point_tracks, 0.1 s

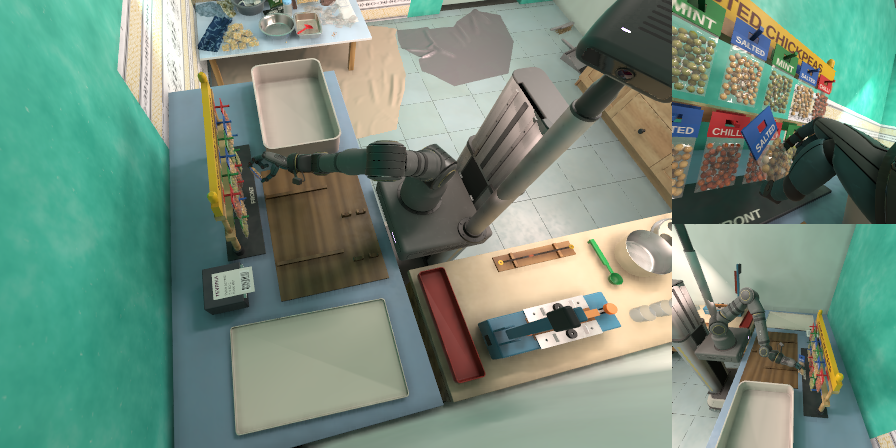R -256 -167 1067, -75 49 44, -63 -74 -25, 31, tips 11 9 104, 13 68 105, 5 36 58. Base. Camera 1001, 3 -44 -90
0: (281.2, 149.7, 1.015)
1: (261.2, 177.6, 1.074)
2: (250.5, 165.4, 1.061)
3: (0.011, 0.009, 0.104)
4: (0.013, 0.068, 0.105)
5: (0.005, 0.036, 0.058)
base: (0.000, 0.000, 0.000)

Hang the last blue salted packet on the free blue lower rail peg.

0: (278.5, 139.3, 1.048)
1: (255.4, 164.3, 1.098)
2: (250.1, 154.9, 1.099)
3: (0.011, 0.013, 0.104)
4: (0.013, 0.065, 0.105)
